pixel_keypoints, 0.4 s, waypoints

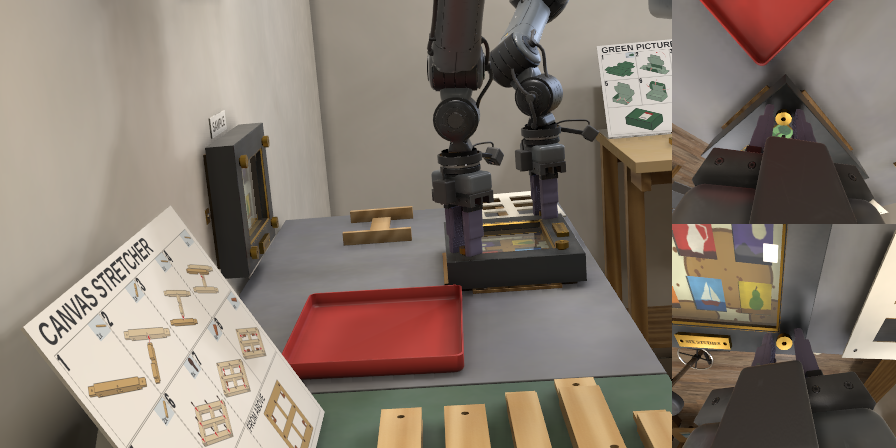R 379 -26 1785, 10 97 22, -19 -20 96, 29. L 209 35 1586, 10 97 22, -54 -13 83, 29. Base. Camera 1349, -10 -97 -22

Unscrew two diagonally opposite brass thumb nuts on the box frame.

R703380500708479508705476492 L623421500624529493631532507 B500500500
